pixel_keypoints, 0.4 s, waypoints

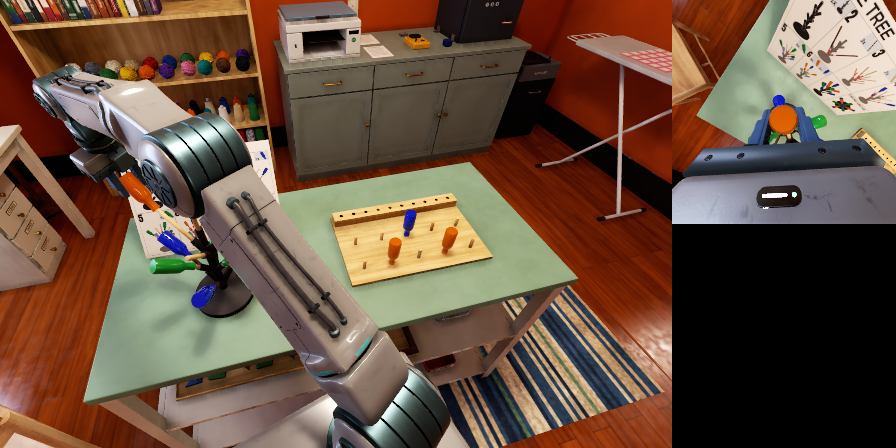R -445 -84 718, -5 57 82, 52 -69 51, 34. Base. Head -28 46. Camera 789, 0 -70 -71

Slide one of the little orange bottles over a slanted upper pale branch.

R272386510292459510310438505 B500500500
